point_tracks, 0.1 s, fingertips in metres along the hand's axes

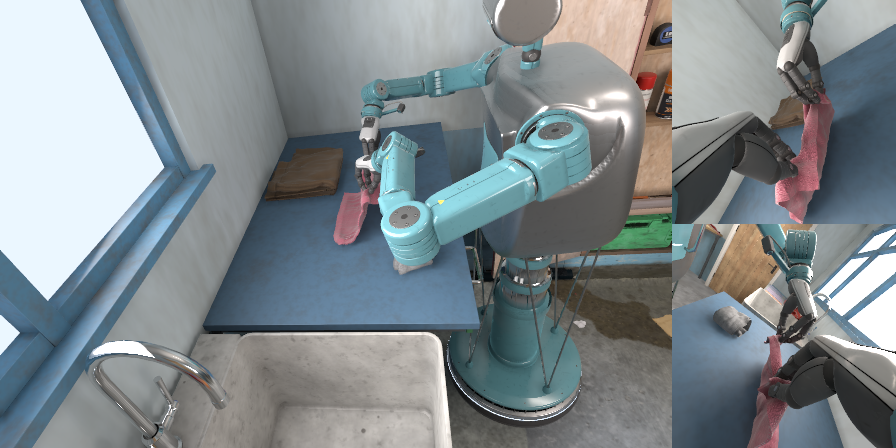R 114 -193 1241, 9 89 44, -38 44 -81, 1, tips 18 38 124, 21 54 126, 9 55 126. L 94 -105 1134, 3 68 73, 67 53 -52, 1, tips 14 -36 125, 21 -51 126, 6 -53 127. Base. Camera 1634, -17 -78 -61
0: (369.2, 122.9, 1.189)
1: (372.3, 160.3, 1.250)
2: (370.2, 162.4, 1.233)
3 thumb: (0.018, 0.038, 0.124)
4 index: (0.021, 0.054, 0.126)
5 middle: (0.009, 0.055, 0.126)
10: (369.3, 152.3, 1.046)
11: (370.4, 188.0, 1.129)
12: (365.2, 184.4, 1.140)
13 thumb: (0.014, -0.036, 0.125)
14 index: (0.021, -0.051, 0.126)
15 middle: (0.006, -0.053, 0.127)
base: (0.000, 0.000, 0.000)

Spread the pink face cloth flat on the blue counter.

0: (376.0, 126.9, 1.194)
1: (379.1, 163.6, 1.257)
2: (377.2, 165.8, 1.241)
3 thumb: (0.021, 0.076, 0.103)
4 index: (0.018, 0.025, 0.111)
5 middle: (0.005, 0.039, 0.117)
10: (377.2, 156.7, 1.053)
11: (378.3, 192.2, 1.134)
12: (373.5, 188.8, 1.145)
13 thumb: (0.021, -0.079, 0.102)
14 index: (0.017, -0.023, 0.110)
15 middle: (0.005, -0.036, 0.117)
